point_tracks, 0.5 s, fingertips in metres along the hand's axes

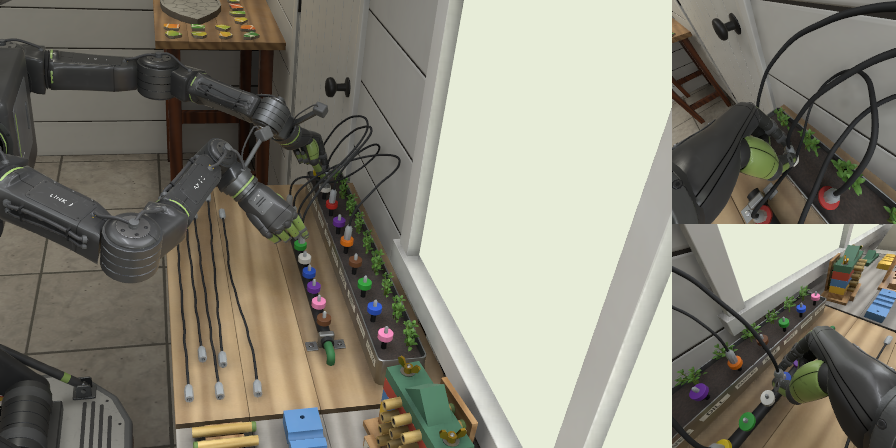R -72 14 1500, 43 49 76, 59 48 -65, 1, tips 15 35 124, 16 59 125, 6 45 62, -10 43 56, -22 42 51. L -27 -117 1738, 39 84 39, -20 49 -85, 1, tips 16 -36 124, 17 -57 126, 7 -45 62, -10 -43 56, -22 -42 51. Base. Camera 936, 9 -85 -53
0: (268.8, 199.3, 1.409)
1: (295.9, 227.7, 1.507)
2: (302.0, 232.9, 1.493)
3 thumb: (0.015, 0.035, 0.124)
4 index: (0.016, 0.059, 0.125)
5 middle: (0.006, 0.045, 0.062)
6 ring: (-0.010, 0.043, 0.056)
7 little: (-0.022, 0.042, 0.051)
10: (302.5, 126.0, 1.692)
11: (322.5, 174.2, 1.730)
12: (324.3, 170.3, 1.747)
13 thumb: (0.016, -0.036, 0.124)
14 index: (0.017, -0.057, 0.126)
15 middle: (0.007, -0.045, 0.062)
16 ring: (-0.010, -0.043, 0.056)
17 little: (-0.022, -0.042, 0.051)
base: (0.000, 0.000, 0.000)

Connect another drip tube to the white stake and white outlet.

0: (269.2, 199.5, 1.410)
1: (296.5, 228.0, 1.507)
2: (302.1, 232.9, 1.494)
3 thumb: (0.017, 0.053, 0.118)
4 index: (0.019, 0.042, 0.119)
10: (301.8, 133.7, 1.700)
11: (321.0, 181.7, 1.738)
12: (322.8, 177.9, 1.756)
13 thumb: (0.020, -0.071, 0.106)
14 index: (0.024, -0.021, 0.105)
17 little: (-0.021, -0.042, 0.051)
